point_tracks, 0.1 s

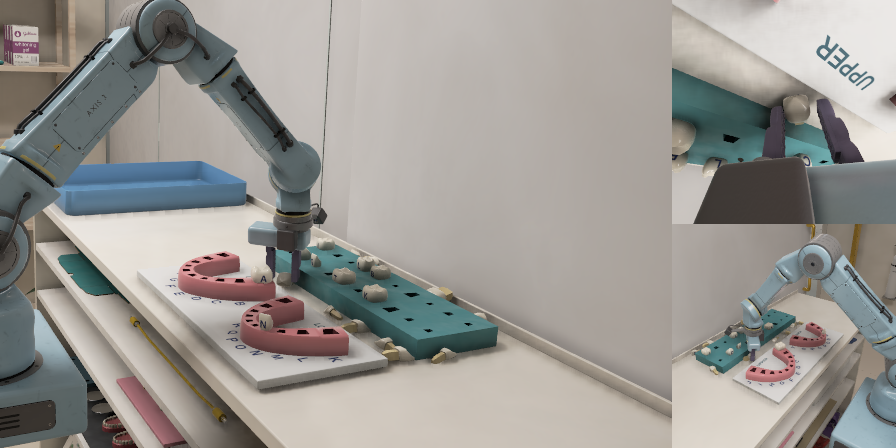R -78 89 1516, -3 95 32, -97 -11 24, 33. Base. Camera 471, 6 -97 -23
0: (292.4, 208.9, 1.478)
1: (305.5, 275.0, 1.509)
2: (277.0, 271.2, 1.522)
base: (0.000, 0.000, 0.000)

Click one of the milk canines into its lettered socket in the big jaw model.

0: (292.4, 208.9, 1.478)
1: (296.6, 273.9, 1.513)
2: (285.8, 272.4, 1.518)
